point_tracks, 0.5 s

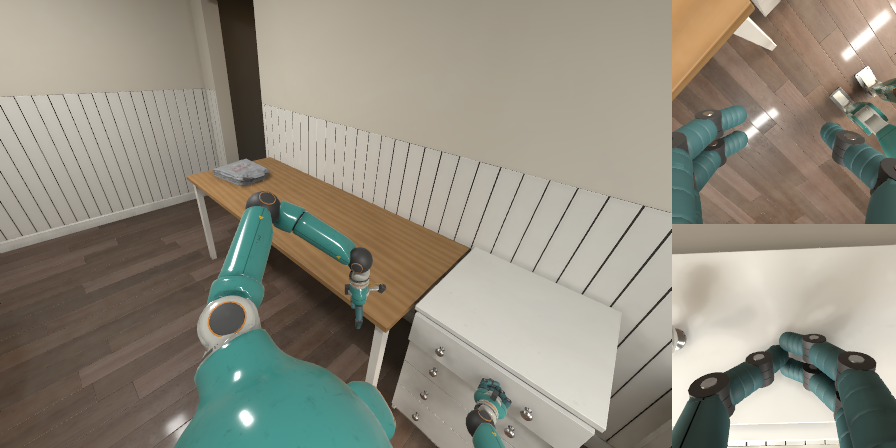R 537 550 937, 63 3 78, -71 -39 59, 0, tips 0 -5 145, 12 5 146, -12 4 144. L 70 294 914, 1 83 56, 1 56 -83, 59, tips 0 39 145, 12 -38 147, -12 -38 147. Base. Camera 1666, 5 -85 -52
0: (488.0, 404.4, 0.844)
1: (498.6, 389.5, 0.931)
2: (492.3, 385.1, 0.943)
3: (0.000, -0.005, 0.145)
4: (0.012, 0.005, 0.146)
5: (-0.012, 0.004, 0.144)
10: (357.6, 287.6, 0.846)
11: (357.3, 323.7, 0.881)
12: (355.5, 303.4, 0.947)
13: (0.000, 0.039, 0.145)
14: (0.012, -0.038, 0.147)
15: (-0.012, -0.038, 0.147)
base: (0.000, 0.000, 0.000)

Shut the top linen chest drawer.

0: (490.4, 403.1, 0.847)
1: (500.9, 388.7, 0.934)
2: (494.7, 384.3, 0.946)
3: (0.000, -0.004, 0.144)
4: (0.012, 0.003, 0.146)
5: (-0.012, 0.003, 0.145)
10: (357.9, 287.6, 0.847)
11: (357.5, 323.7, 0.881)
12: (355.8, 303.4, 0.947)
